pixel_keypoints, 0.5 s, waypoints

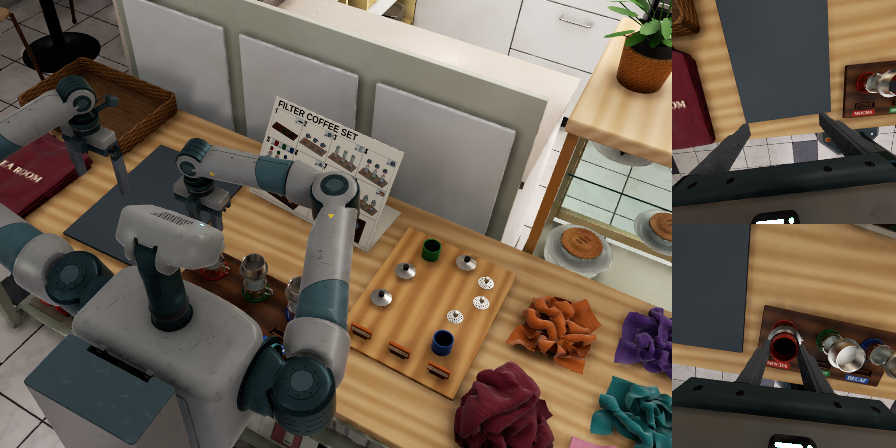R -321 29 1632, -3 68 73, 89 35 -29, 49. L -590 -113 1641, -3 68 73, 89 36 -29, 128. Base. Camera 1381, 3 -68 -73

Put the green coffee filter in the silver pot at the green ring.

R367463497358504499386522496 L256378500291447500245418500 B500500500
